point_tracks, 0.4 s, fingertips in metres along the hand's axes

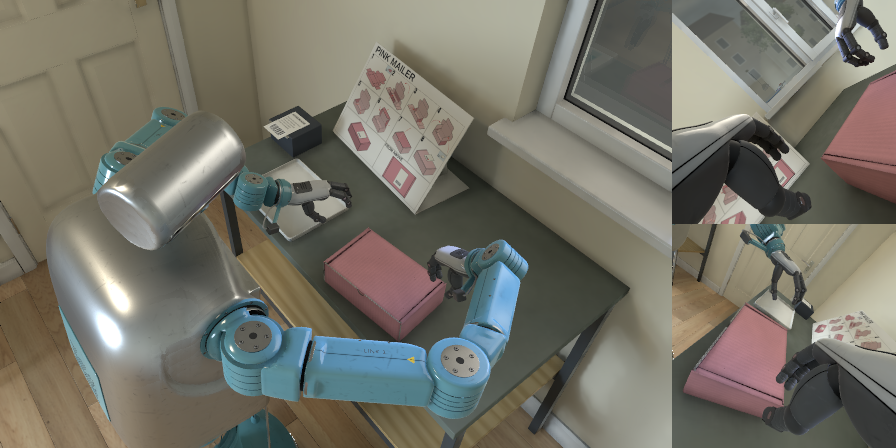R 230 131 1286, -7 65 76, -45 -70 55, 35, tips 15 22 124, 21 71 125, 4 72 125. L -4 -33 1434, 49 43 75, -81 54 23, 58, tips 15 -10 124, 21 -83 125, 4 -84 125. Base. Camera 1173, 0 -67 -74
0: (453.6, 249.5, 1.195)
1: (448.4, 293.2, 1.271)
2: (434.3, 274.0, 1.301)
3 thumb: (0.015, 0.022, 0.124)
4 index: (0.021, 0.071, 0.125)
5 middle: (0.004, 0.072, 0.125)
10: (307.1, 185.5, 1.344)
11: (320.3, 218.1, 1.443)
12: (346.7, 200.5, 1.426)
13 thumb: (0.015, -0.010, 0.124)
14 index: (0.021, -0.083, 0.125)
15 middle: (0.004, -0.084, 0.125)
base: (0.000, 0.000, 0.000)

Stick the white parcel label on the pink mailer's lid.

0: (445.1, 253.2, 1.189)
1: (449.0, 292.2, 1.272)
2: (431.3, 275.1, 1.299)
4 index: (0.021, 0.072, 0.125)
10: (280.6, 166.6, 1.401)
11: (299.8, 196.4, 1.501)
12: (322.5, 176.8, 1.480)
13 thumb: (0.015, -0.011, 0.125)
15 middle: (0.004, -0.083, 0.125)
